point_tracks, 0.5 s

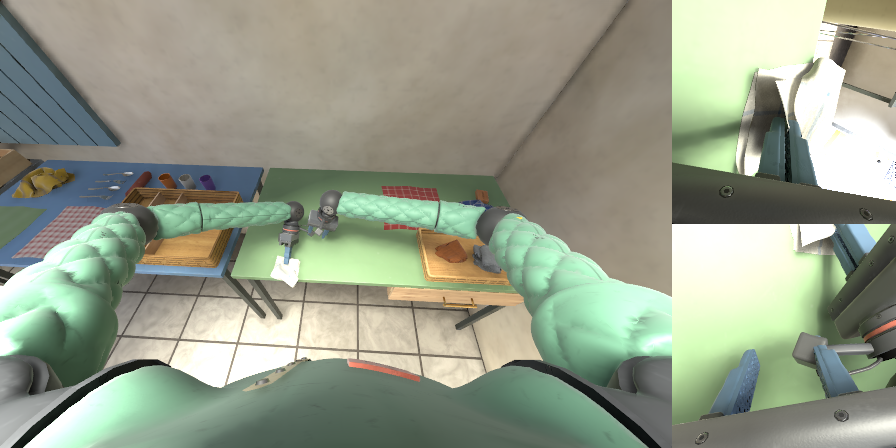R -82 41 942, -33 56 76, -94 -24 -23, 50. L -205 155 939, -15 98 9, -13 7 -99, 2. Base. Head 0 52. Camera 1667, 0 -61 -79
0: (323.8, 216.1, 0.850)
1: (323.6, 234.5, 0.950)
2: (307.4, 230.8, 0.934)
10: (289.7, 231.8, 0.928)
11: (285.0, 260.5, 0.928)
12: (286.9, 259.3, 0.950)
base: (0.000, 0.000, 0.000)
head: (0.001, 0.908)

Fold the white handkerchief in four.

0: (325.8, 215.7, 0.849)
1: (325.3, 234.2, 0.949)
2: (309.2, 230.4, 0.933)
10: (290.0, 231.8, 0.928)
11: (284.5, 260.9, 0.920)
12: (287.6, 258.9, 0.957)
head: (0.003, 0.908)
